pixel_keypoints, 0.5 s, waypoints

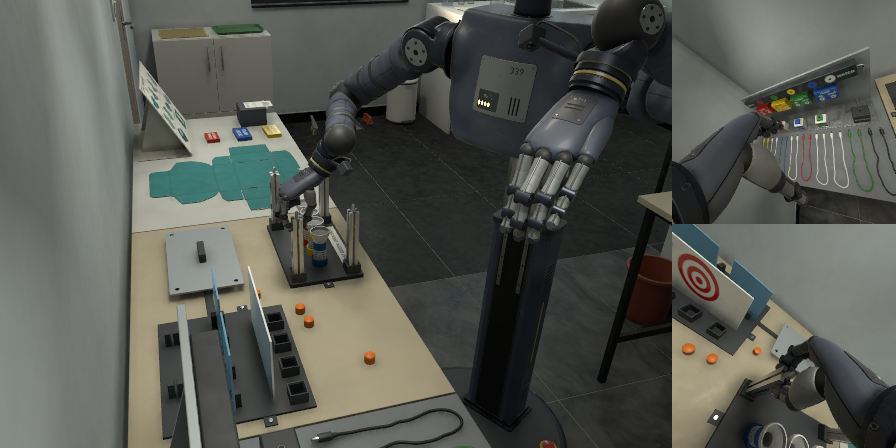R -92 0 1401, -3 88 48, -96 11 -27, 18, tips 15 31 124, 24 64 125, 6 64 125, -10 42 56, -22 42 51. L 235 -18 690, -1 88 48, 70 -34 63, 96, tips 15 12 123, 21 -106 124, 4 -106 125, -13 -107 122, -28 -104 102. Base. Camera 1638, 1 -88 -48

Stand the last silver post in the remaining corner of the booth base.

R460429500470497501450501499t500495500i500504500m500504500r500500501l500500500 L718326500 B500500500
